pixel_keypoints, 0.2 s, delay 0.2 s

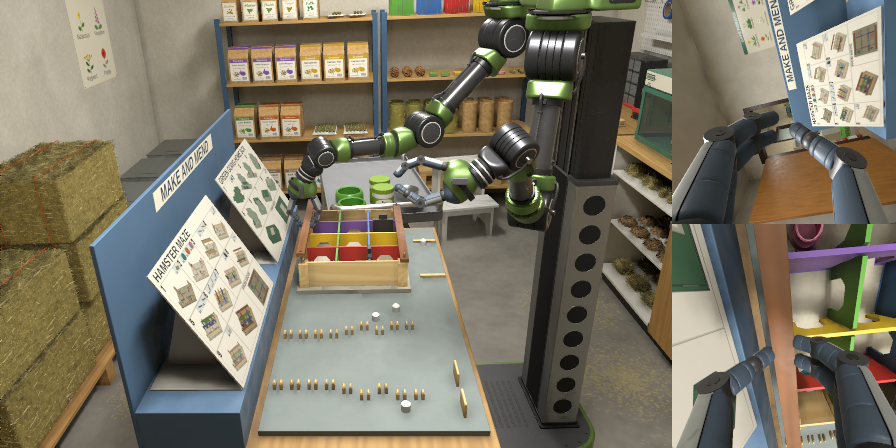R -94 -6 1748, 8 91 41, 100 -6 -7, 18, tips 0 -18 145, 12 17 146, -12 17 146. L 136 -90 1148, -99 -2 16, -1 100 8, 12, tips 0 15 145, 12 -14 147, -12 -14 147. Base. Camera 1710, -4 -91 -40

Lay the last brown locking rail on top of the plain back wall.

R466448503467501502474500503t500520492i500482493m500482493 L623435500564448500564421500t500499500i500500500m500500500 B500500500
